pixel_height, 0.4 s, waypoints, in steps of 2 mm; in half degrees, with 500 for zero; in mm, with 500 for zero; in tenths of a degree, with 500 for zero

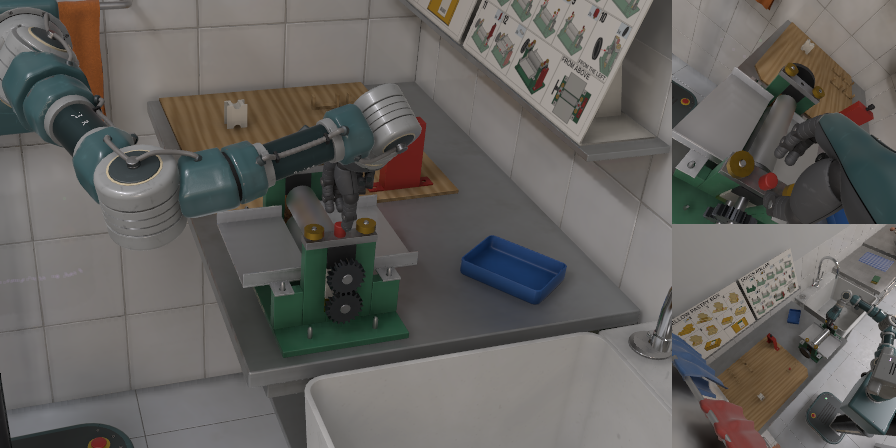R 46 692 1200, 0 100 1, -30 -1 95, 37, tips 15 21 124, 24 73 126, 6 73 125, -10 40 66, -22 39 59. Base. Camera 1739, 3 51 86, 100 -6 0

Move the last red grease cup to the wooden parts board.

R339224514499500500501t500500500i500499499m500500500r500500500l501500500 B499500500
